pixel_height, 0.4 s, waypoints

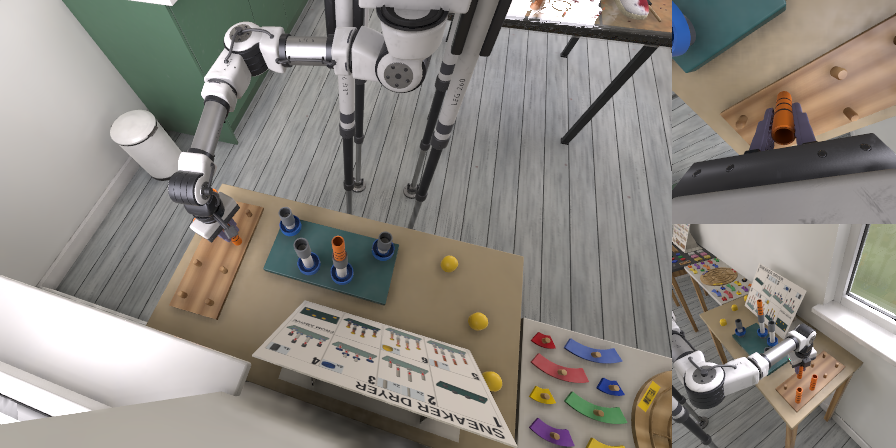R -328 741 337, 0 100 0, -51 0 -86, 24. Base. Camera 815, -5 90 43, 100 6 0

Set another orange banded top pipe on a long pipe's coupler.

R227228098500500500486 B500500500
